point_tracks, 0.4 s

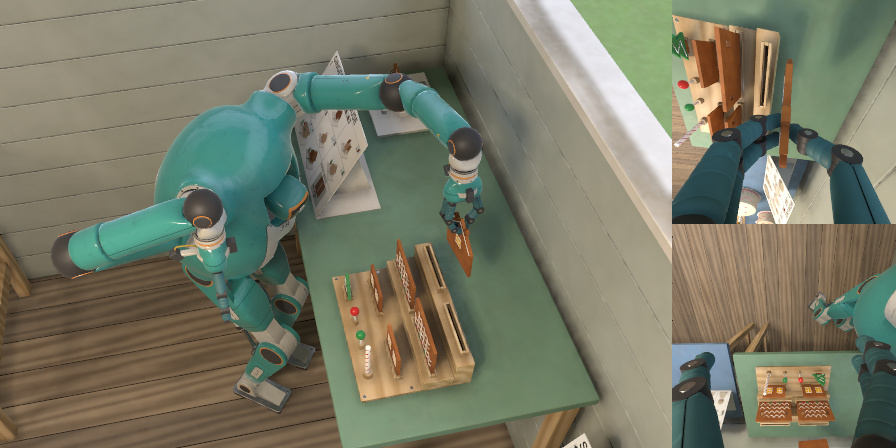R -237 124 1480, 2 65 76, -22 -74 63, 126, tips 0 -84 140, 12 83 141, -12 83 141. L 295 3 1689, 7 75 66, 95 -25 18, 2, tips 0 11 144, 12 -8 146, -12 -8 146. Base. Camera 2422, -3 -64 -76
0: (211.6, 246.7, 1.389)
1: (224.8, 311.6, 1.434)
2: (216.2, 255.5, 1.526)
3: (0.000, -0.084, 0.140)
4: (0.012, 0.083, 0.141)
5: (-0.012, 0.083, 0.141)
10: (462.1, 184.5, 1.610)
11: (464.1, 223.3, 1.691)
12: (455.7, 225.5, 1.687)
13: (0.000, 0.011, 0.144)
14: (0.012, -0.008, 0.146)
15: (-0.012, -0.008, 0.146)
base: (0.000, 0.000, 0.000)

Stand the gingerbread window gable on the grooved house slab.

0: (211.3, 246.9, 1.388)
1: (224.6, 311.8, 1.434)
2: (216.0, 255.8, 1.526)
10: (461.9, 184.6, 1.610)
11: (463.6, 223.4, 1.690)
12: (455.8, 225.5, 1.687)
13: (0.000, -0.011, 0.132)
14: (0.012, 0.010, 0.137)
15: (-0.012, 0.010, 0.137)
base: (-0.034, 0.052, 0.053)
